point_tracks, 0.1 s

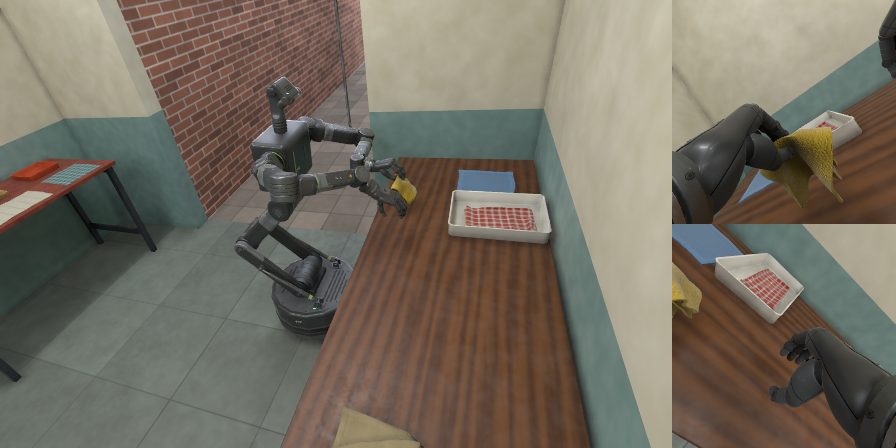R 230 -44 1466, 23 78 59, 96 -8 -27, 53, tips 15 13 124, 21 81 126, 4 81 125, -13 81 121, -28 83 109. L 292 -205 1635, 76 64 5, -49 52 70, 4, tips 15 -36 125, 21 -56 127, 4 -56 126, -13 -48 120, -27 -49 110. Base. Camera 986, -13 -80 -58
0: (387.6, 187.3, 1.395)
1: (382.9, 212.9, 1.476)
2: (400.9, 211.3, 1.456)
3: (0.015, 0.013, 0.124)
4: (0.021, 0.081, 0.126)
5: (0.004, 0.081, 0.125)
6: (-0.013, 0.081, 0.121)
7: (-0.028, 0.083, 0.109)
10: (379.7, 160.1, 1.629)
11: (398.2, 179.1, 1.644)
12: (401.5, 175.8, 1.627)
13: (0.015, -0.036, 0.125)
14: (0.021, -0.056, 0.127)
15: (0.004, -0.056, 0.126)
16: (-0.013, -0.048, 0.120)
17: (-0.027, -0.049, 0.110)
base: (0.000, 0.000, 0.000)

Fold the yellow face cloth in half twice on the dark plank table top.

0: (387.6, 187.2, 1.395)
1: (382.9, 212.7, 1.476)
2: (401.0, 211.2, 1.456)
5: (0.004, 0.080, 0.125)
6: (-0.013, 0.080, 0.121)
7: (-0.027, 0.083, 0.109)
10: (386.9, 159.0, 1.604)
11: (405.2, 178.6, 1.621)
12: (408.1, 176.0, 1.607)
13: (0.020, -0.072, 0.107)
14: (0.019, -0.030, 0.115)
15: (0.005, -0.043, 0.120)
16: (-0.012, -0.046, 0.119)
17: (-0.027, -0.049, 0.109)
